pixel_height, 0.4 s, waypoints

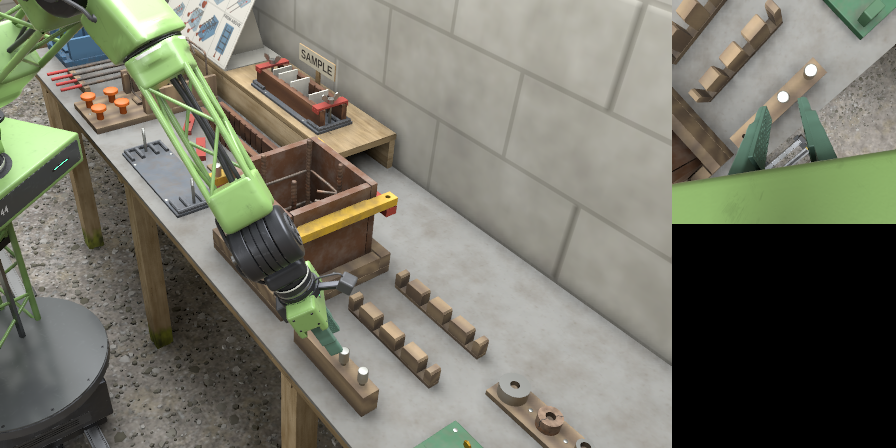R 38 842 779, 46 89 5, 11 0 -99, 35. Base. Camera 950, 3 61 79, 100 -5 0

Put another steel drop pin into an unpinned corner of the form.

R345356066 B500500500
